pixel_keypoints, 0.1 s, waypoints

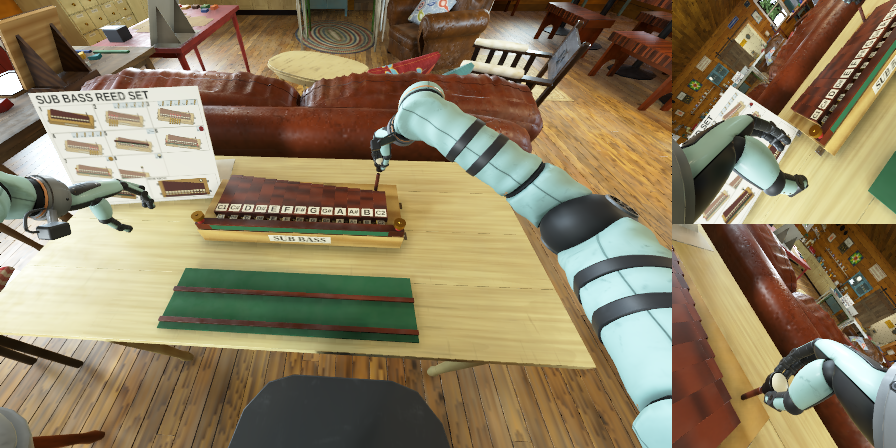R 113 -159 597, 2 60 80, -24 -77 59, 24, tips 13 20 104, 20 57 105, 6 57 106. L -397 -17 467, 4 53 85, -25 83 -50, 45, tips 13 -11 104, 20 -68 105, 6 -68 105. Base. Camera 1329, -1 -61 -79

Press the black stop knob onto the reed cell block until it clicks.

R549346519544417523540407507t501515496i499493499m500491497 L243420502289508496313465504t500500500i500500500 B500500500
